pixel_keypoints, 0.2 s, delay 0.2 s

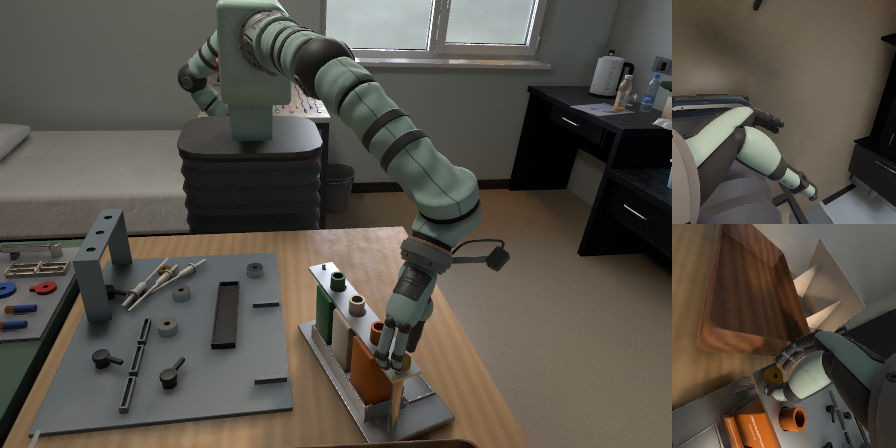R 85 165 615, -4 88 48, -60 36 -71, 30, tips 13 18 104, 20 60 105, 5 61 105. L -105 -152 1657, 89 32 -31, 2 -72 -70, 81, tips 13 10 103, 18 -89 104, 3 -90 105. Base. Camera 1469, 4 -88 -47

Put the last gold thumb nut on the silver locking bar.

R581529463579638467559669465t500500500i500500500m500500500 L439418500468415500469449500 B500500500
